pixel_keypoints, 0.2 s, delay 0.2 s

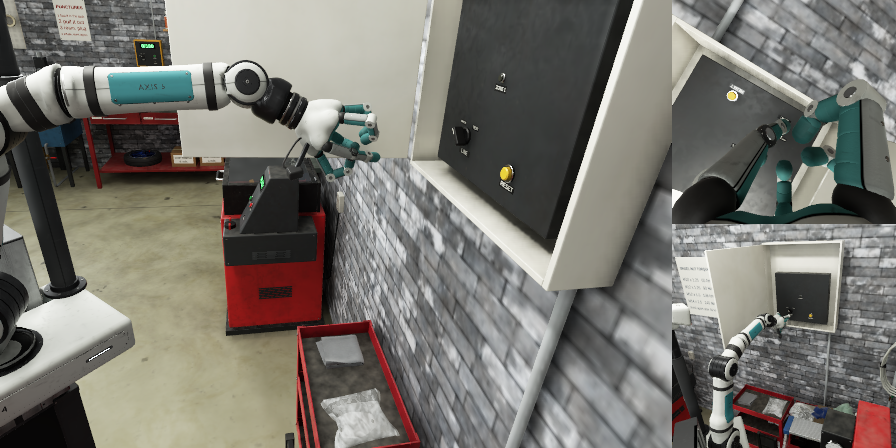R 68 -126 780, 86 43 27, 12 -70 71, 20, tips 0 0 146, 25 -8 109, 16 22 108, -16 22 108, -26 -8 108. Camera 1823, 5 -89 -44

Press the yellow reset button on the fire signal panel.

R522369479585414453585397451t500501499i500500501m500500500r500500500l500500500
